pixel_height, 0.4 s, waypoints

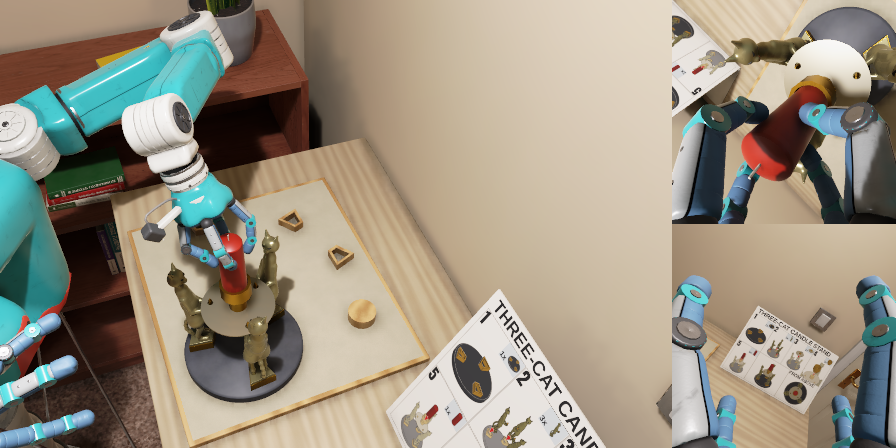R -215 541 287, 86 7 50, 47 25 -85, 126, tips 0 -73 123, 72 0 123, 0 72 123, -72 0 123. L -136 756 629, 37 90 -24, -91 30 -28, 36, tips 0 25 123, 25 0 123, 0 -25 123, -25 0 123. Base. Camera 1024, 2 74 67, 100 -2 0

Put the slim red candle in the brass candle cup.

R073397482 L229256259500500500485t500495498i493501497m500507498r507501497 B499500500
